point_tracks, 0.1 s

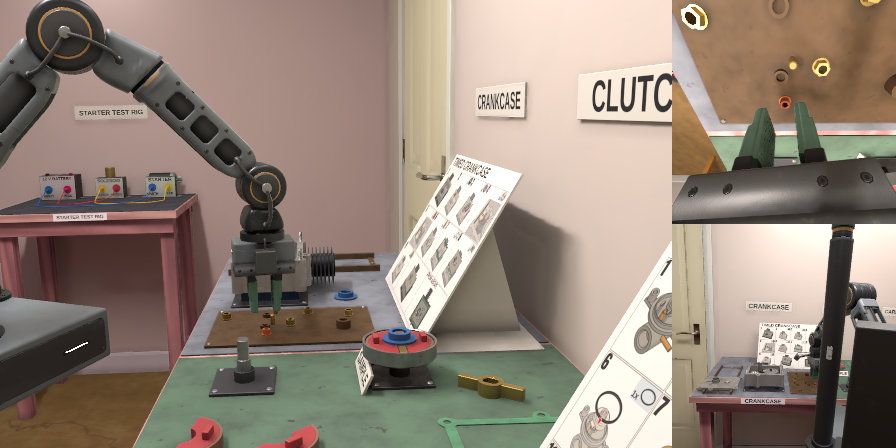R -114 125 1027, 2 98 17, 98 -5 21, 24. Base. Camera 354, -2 -98 -17
0: (261.1, 227.2, 1.007)
1: (250.1, 301.8, 1.023)
2: (277.4, 299.7, 1.032)
base: (0.000, 0.000, 0.000)

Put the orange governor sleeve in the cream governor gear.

0: (261.1, 229.8, 1.007)
1: (250.2, 304.3, 1.023)
2: (277.5, 302.1, 1.033)
